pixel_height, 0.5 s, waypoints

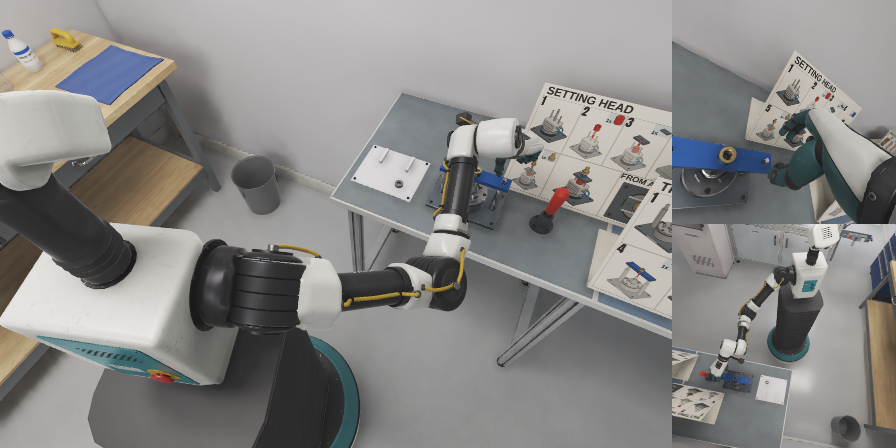R 372 731 640, 13 99 6, 75 -14 65, 54, tips 15 12 124, 23 81 126, 6 82 126, -10 40 66, -22 39 59. Base. Camera 928, -6 83 55, 100 8 0

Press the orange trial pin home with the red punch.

R568180191515561479501t500500500i500500500m500500500r500500500l500500500 B500500500
